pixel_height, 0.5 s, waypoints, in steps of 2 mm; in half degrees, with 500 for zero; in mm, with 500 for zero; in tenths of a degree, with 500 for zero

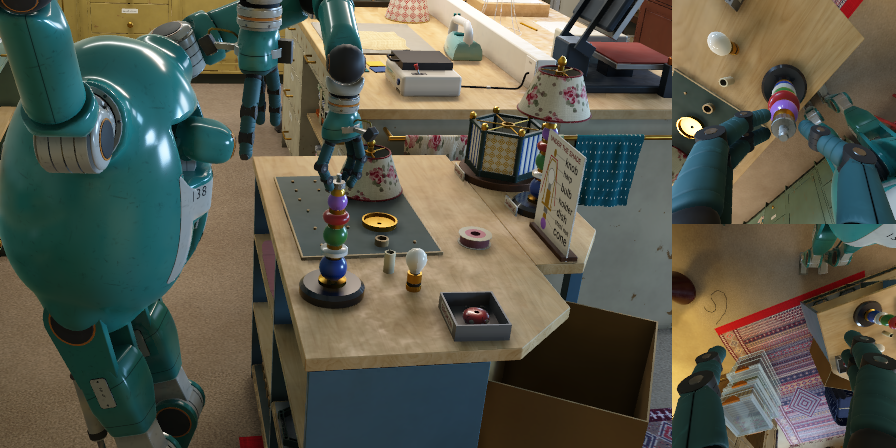R -87 402 1162, 0 100 0, 13 0 99, 126, tips 0 -75 146, 12 74 147, -12 74 147. L 43 640 1577, 0 100 0, -70 0 -71, 30, tips 0 25 145, 12 -22 146, -12 -22 147. Base. Camera 1651, 2 42 91, 100 -6 0

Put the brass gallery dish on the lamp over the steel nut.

R256130624 L338172514500500500546t500526500i500473500m500473500 B500500500
